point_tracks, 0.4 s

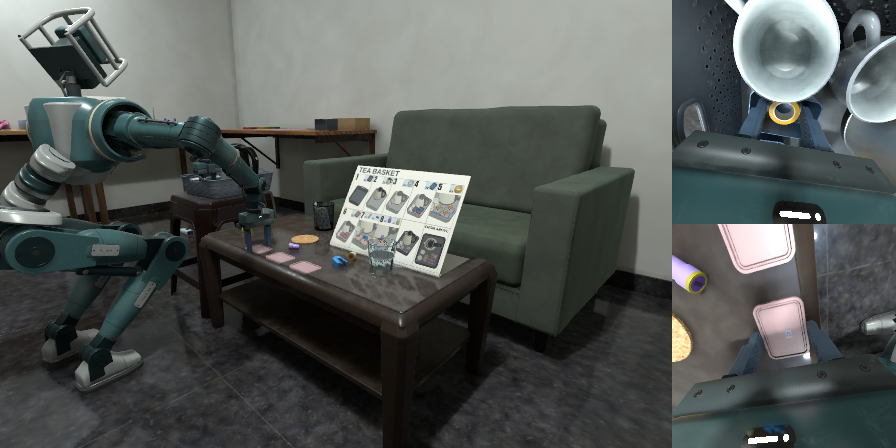R -263 74 1275, 1 96 27, -70 20 -68, 62. L -580 -161 1712, 0 96 27, 66 -20 72, 45. Base. Camera 817, -1 -96 -26
0: (255.3, 210.5, 1.243)
1: (267.7, 242.0, 1.303)
2: (247.3, 247.8, 1.247)
10: (205.3, 161.2, 1.680)
11: (214.2, 186.7, 1.736)
12: (201.2, 188.6, 1.689)
base: (0.000, 0.000, 0.000)

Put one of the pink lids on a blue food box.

0: (251.8, 195.1, 1.266)
1: (263.5, 226.9, 1.325)
2: (244.0, 231.6, 1.271)
10: (203.2, 148.6, 1.664)
11: (212.2, 174.8, 1.720)
12: (199.0, 176.4, 1.673)
